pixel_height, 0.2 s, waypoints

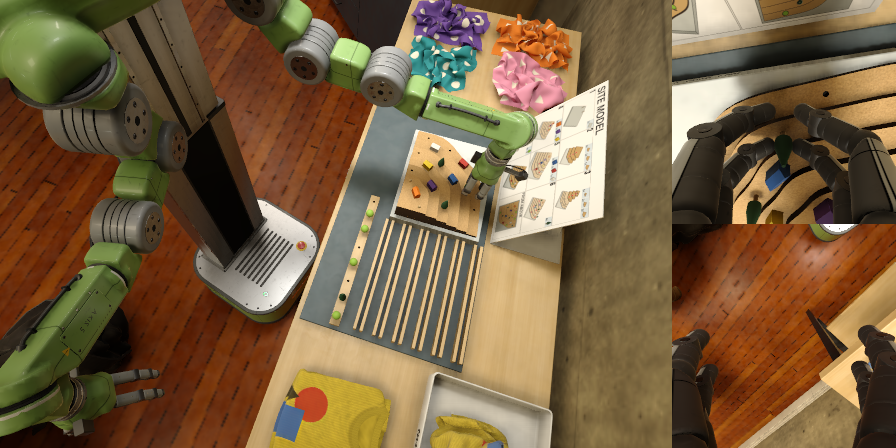R -394 807 19, 0 100 0, 91 0 41, 126, tips 18 -74 147, 18 74 147, -18 74 147, -18 -74 147. L 397 948 563, -3 100 0, -47 -1 -88, 15, tips 19 16 147, 18 -15 146, -18 -16 147, -18 16 147. Base. Camera 1028, 1 90 43, 100 -1 0

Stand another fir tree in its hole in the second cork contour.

R115400222500500500500 L473188076500500501501t500500500i500501500m500502499r500497499 B500500500
